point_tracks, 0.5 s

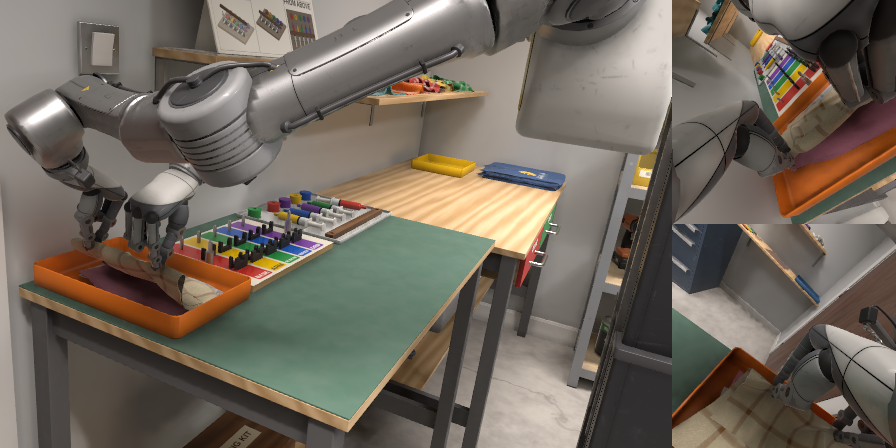R -286 62 870, -25 94 23, -43 10 -90, 0, tips 15 31 134, 20 43 131, 7 49 68, -11 47 60. L -404 27 943, -30 88 38, -45 22 -87, 0, tips 17 -41 135, 18 -55 135, 7 -48 68, -11 -46 60. Base. Camera 434, 11 -95 -29
0: (164.4, 188.9, 0.842)
1: (154.7, 261.9, 0.879)
2: (145.3, 264.0, 0.861)
3: (0.015, 0.031, 0.134)
4: (0.020, 0.043, 0.131)
5: (0.007, 0.049, 0.068)
6: (-0.011, 0.047, 0.060)
10: (104.5, 173.9, 0.898)
11: (88.8, 240.5, 0.934)
12: (98.6, 237.6, 0.952)
13: (0.017, -0.041, 0.135)
14: (0.018, -0.055, 0.135)
15: (0.007, -0.048, 0.068)
16: (-0.011, -0.046, 0.060)
base: (0.000, 0.000, 0.000)

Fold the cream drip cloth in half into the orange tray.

0: (167.9, 180.8, 0.845)
1: (158.1, 253.9, 0.882)
2: (148.8, 255.9, 0.864)
3: (0.018, 0.060, 0.123)
4: (0.024, 0.026, 0.121)
5: (0.007, 0.048, 0.068)
10: (109.7, 166.6, 0.903)
11: (93.8, 233.1, 0.939)
12: (103.6, 230.3, 0.957)
13: (0.021, -0.070, 0.122)
14: (0.024, -0.025, 0.119)
16: (-0.011, -0.045, 0.061)
